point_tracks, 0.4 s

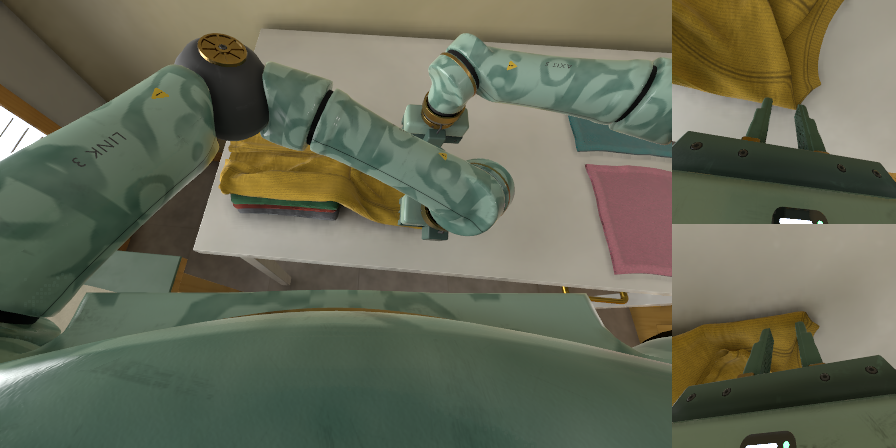R 186 -159 568, 1 32 95, 100 8 -4, 30. L 166 -7 504, 4 12 99, 100 8 -5, 30. Base. Head 0 69. Camera 1290, 0 -36 -93
0: (437.2, 114.3, 0.454)
1: (406.2, 152.0, 0.569)
2: (428.3, 153.6, 0.567)
10: (440.2, 209.0, 0.385)
11: (430.3, 220.4, 0.503)
12: (405.0, 218.3, 0.505)
base: (0.000, 0.000, 0.000)
head: (0.002, 1.200)

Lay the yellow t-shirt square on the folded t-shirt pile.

0: (435.7, 117.6, 0.461)
1: (405.4, 154.1, 0.576)
2: (427.2, 155.7, 0.574)
10: (435.8, 211.0, 0.392)
11: (427.1, 221.2, 0.510)
12: (402.1, 219.2, 0.513)
